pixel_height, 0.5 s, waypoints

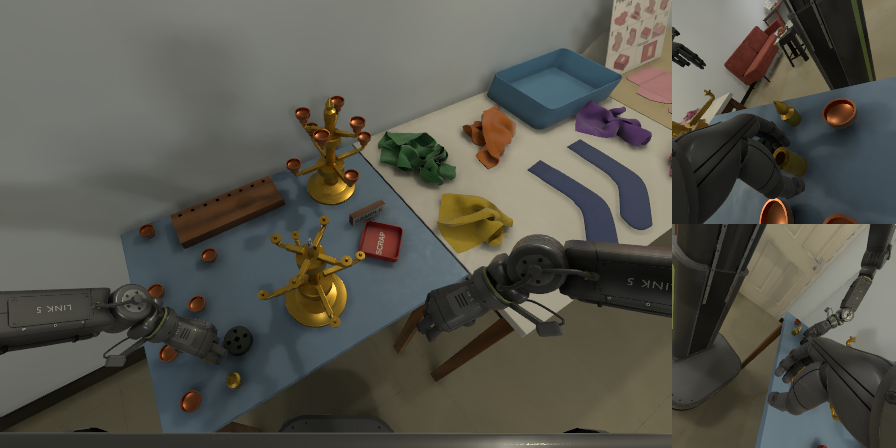R 181 552 167, 0 100 0, -97 0 -26, 20, tips 13 23 105, 20 56 105, 5 56 106, -8 34 55, -18 33 50. L -276 705 163, 0 100 0, -97 0 23, 44, tips 13 -11 105, 20 -67 105, 6 -67 106, -8 -34 55, -18 -33 50. Base. Head 0 54. Camera 734, 0 81 58, 100 0 0

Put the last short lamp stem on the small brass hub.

R439329182500500500501t500500500i500500500m500500500r500500500l500500500 L205353029500500500481t500491500i500509500m500512500r500500499l500500499 B500500500 E501500
